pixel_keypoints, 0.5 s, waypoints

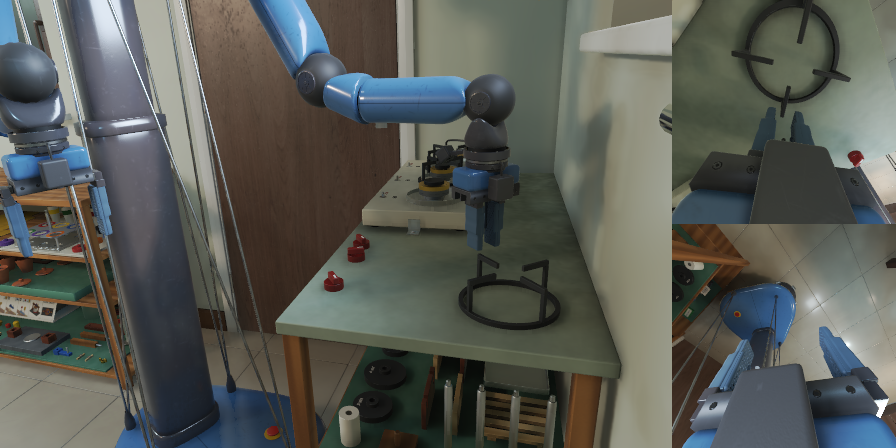R -387 17 680, 7 94 32, -73 27 -63, 94. L 243 25 782, 7 94 33, -92 18 -34, 24. Base. Camera 384, -7 -94 -32

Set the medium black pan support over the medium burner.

R210393500 L646450519633557517655549515 B500500500
